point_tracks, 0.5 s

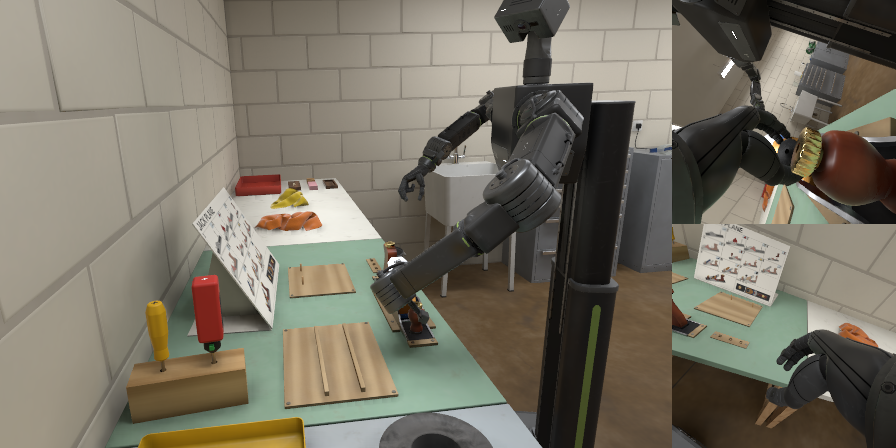R 263 -90 1525, 1 99 -11, -100 2 7, 32, tips 12 17 104, 20 62 105, 5 62 106, -8 34 56, -18 34 49. L 166 155 1056, -6 49 87, -56 70 -43, 41, tips 13 -12 105, 20 -66 105, 5 -66 106, -9 -34 55, -18 -33 49. Base. Camera 1357, -3 -96 -27
0: (410.7, 162.5, 1.539)
1: (419.4, 196.5, 1.523)
2: (404.0, 196.8, 1.527)
3: (0.012, 0.017, 0.104)
4: (0.020, 0.062, 0.105)
5: (0.005, 0.062, 0.106)
6: (-0.008, 0.034, 0.056)
7: (-0.018, 0.034, 0.049)
10: (415.6, 267.6, 0.952)
11: (398.4, 298.1, 1.043)
12: (411.1, 278.4, 1.070)
13: (0.013, -0.012, 0.105)
14: (0.020, -0.066, 0.105)
15: (0.005, -0.066, 0.106)
16: (-0.009, -0.034, 0.055)
17: (-0.018, -0.033, 0.049)
base: (0.000, 0.000, 0.000)

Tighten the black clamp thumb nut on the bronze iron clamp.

0: (410.7, 162.5, 1.539)
1: (419.5, 196.5, 1.523)
2: (404.0, 196.8, 1.527)
3: (0.012, 0.016, 0.104)
4: (0.020, 0.061, 0.105)
7: (-0.018, 0.033, 0.048)
10: (416.0, 267.6, 0.951)
11: (411.7, 299.1, 1.043)
12: (398.7, 277.2, 1.068)
